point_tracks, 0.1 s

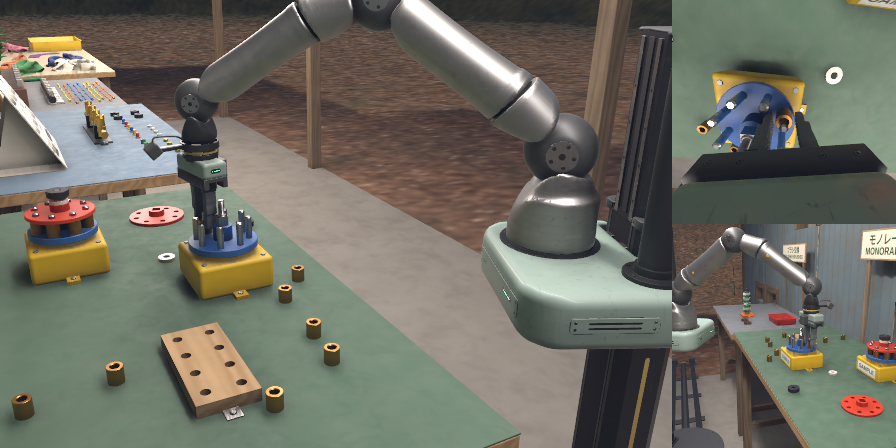R -247 -9 1213, 0 94 35, -61 -28 74, 31. Base. Camera 527, 0 -94 -35
0: (199.7, 156.3, 1.171)
1: (210.5, 221.8, 1.194)
2: (198.0, 214.4, 1.232)
base: (0.000, 0.000, 0.000)

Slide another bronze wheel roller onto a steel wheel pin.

0: (197.5, 135.3, 1.157)
1: (209.7, 202.9, 1.175)
2: (194.8, 194.2, 1.223)
